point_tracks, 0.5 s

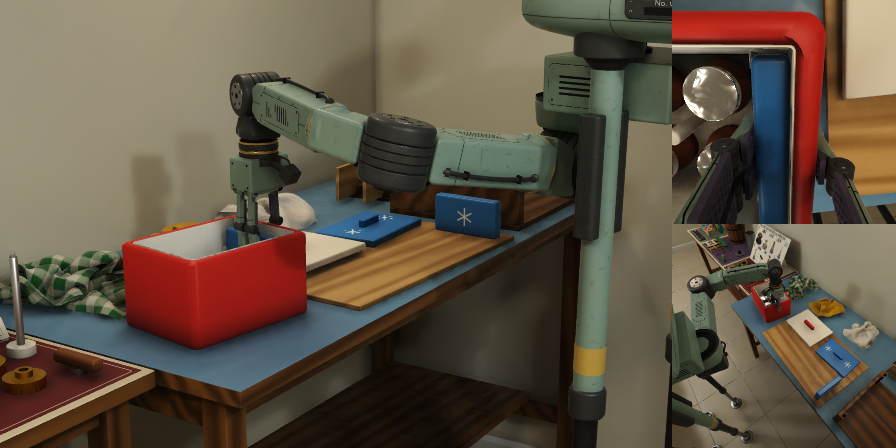R -121 32 1831, 2 97 25, 69 -19 70, 40. Base. Camera 596, -2 -97 -25
0: (258.5, 170.8, 1.801)
1: (247.3, 246.5, 1.810)
2: (274.3, 239.0, 1.852)
base: (0.000, 0.000, 0.000)

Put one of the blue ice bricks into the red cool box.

0: (259.4, 194.3, 1.811)
1: (248.5, 269.4, 1.821)
2: (274.8, 261.5, 1.862)
